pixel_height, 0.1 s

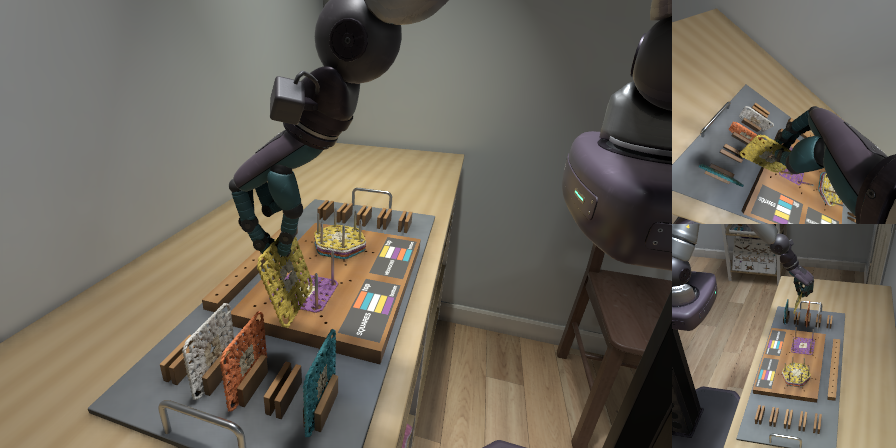R -68 221 407, 11 99 -4, -93 12 33, 0, tips 15 39 124, 24 53 126, 7 54 125, -10 41 57, -22 41 52. Base. Camera 421, 0 43 90, 100 0 0

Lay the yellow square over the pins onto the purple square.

R275241191493500479499t502516493i498492497m499492496r500500499l500501498 B500500500
